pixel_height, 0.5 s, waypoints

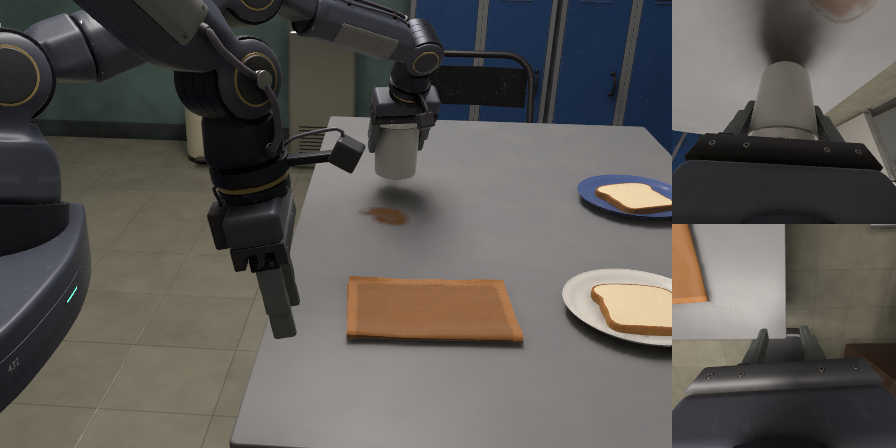R -44 370 627, 20 98 0, -1 0 -100, 45. L 114 440 1337, -9 88 47, -98 0 -18, 78. Camera 532, 0 41 91, 100 -1 0

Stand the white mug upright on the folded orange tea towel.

R284308161500500500501 L407173102500500500490
